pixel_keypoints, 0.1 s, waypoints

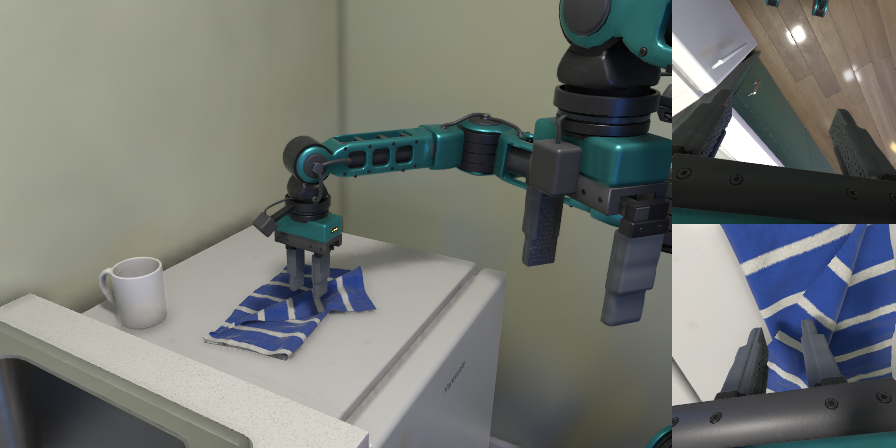R -45 98 944, -1 92 39, -85 -21 48, 34. L 197 43 479, 1 93 38, 28 36 -89, 94. Camera 511, -1 -93 -38

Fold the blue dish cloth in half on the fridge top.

R527483529540590524514576529 L761361500788627500698535500
